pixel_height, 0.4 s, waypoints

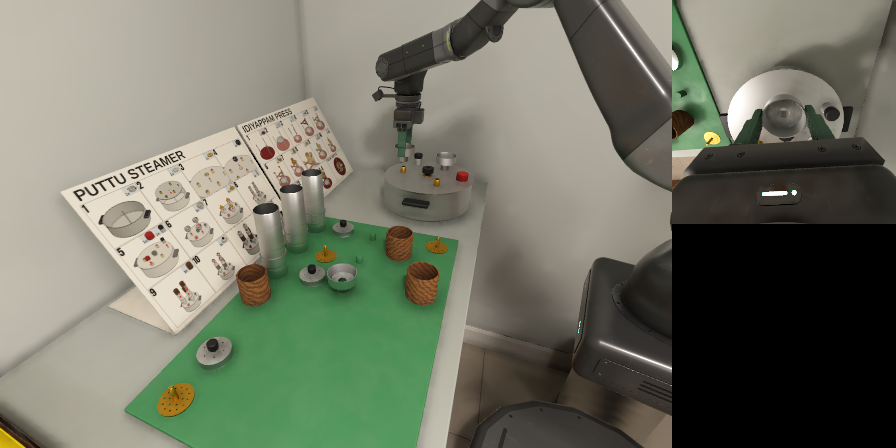R 187 306 942, 0 100 0, 40 0 92, 59. Base. Camera 468, -2 50 86, 100 4 0

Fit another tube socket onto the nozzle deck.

R403156138500500500490 B500500500
